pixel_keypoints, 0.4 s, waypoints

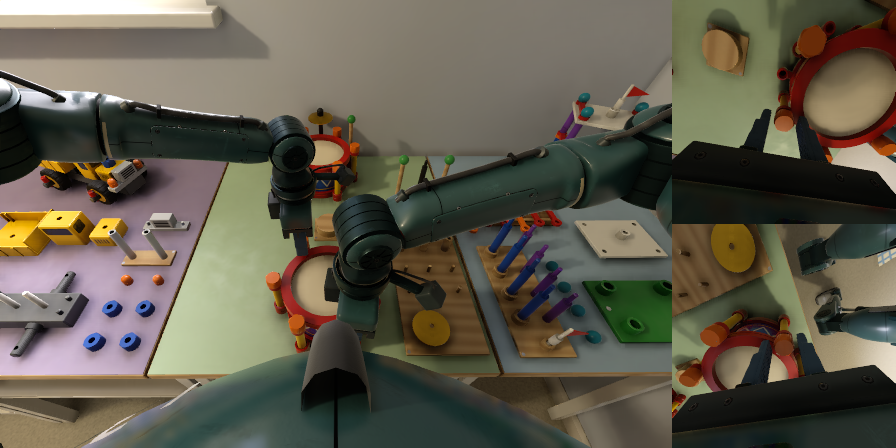R 31 147 459, 0 67 74, -14 74 -66, 36. L -65 31 564, 0 67 74, 9 74 -67, 36. Base. Head 0 48. Camera 550, 0 -67 -74

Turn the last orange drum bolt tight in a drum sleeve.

R524579499521624487518659513 L459452500465534510465511489 B500500500
